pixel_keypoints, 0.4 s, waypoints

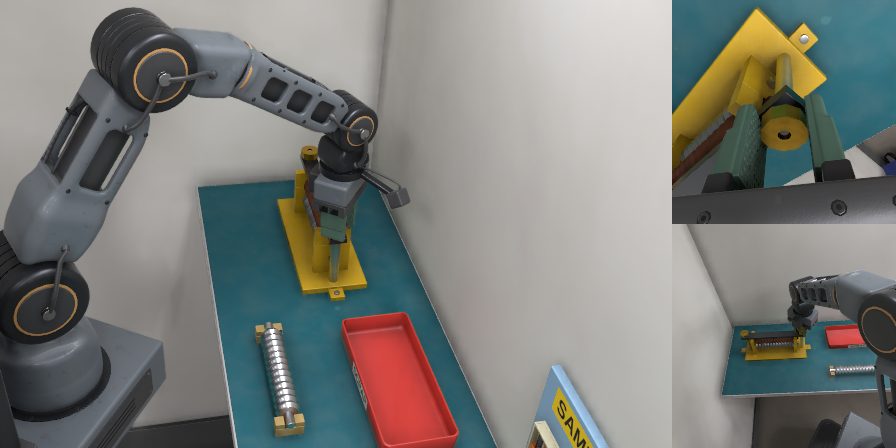R 3 1 1283, -6 80 60, -38 54 -75, 31. Camera 898, 6 -80 -60

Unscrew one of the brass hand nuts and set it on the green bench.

R504402501492480504507514499
